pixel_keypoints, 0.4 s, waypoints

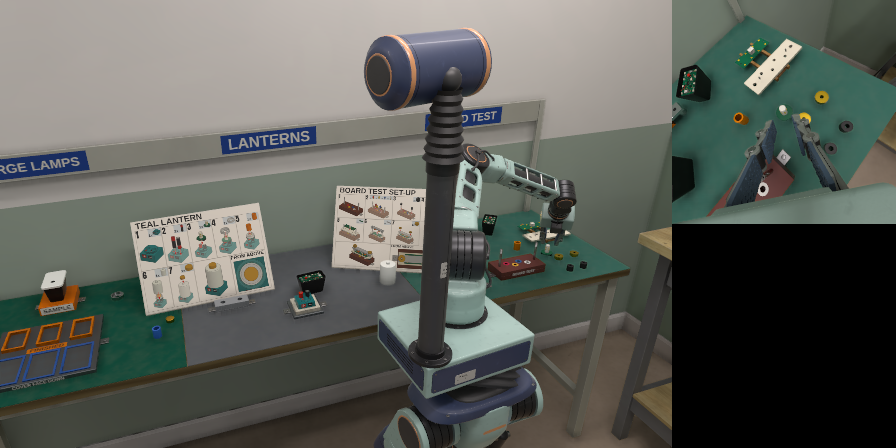R 734 51 1783, 21 50 84, 95 12 -30, 30. Base. Camera 907, -2 -91 -42

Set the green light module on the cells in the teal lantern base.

R716505536701528534719530534
